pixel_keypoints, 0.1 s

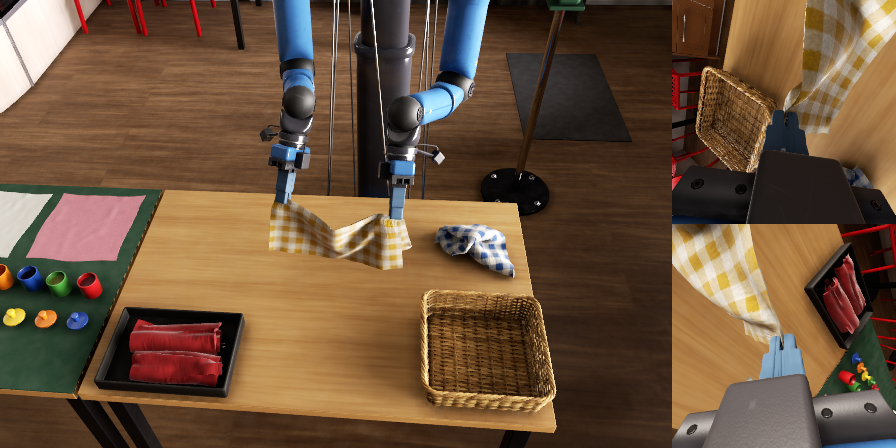R -124 -62 1371, -18 96 22, -49 11 -87, 3. L 135 -24 1323, -7 98 21, -7 -21 97, 3. Base. Camera 1156, -3 -70 -72

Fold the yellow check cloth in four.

R452384502444459499441459503 L560412492553491488554492493 B500500500
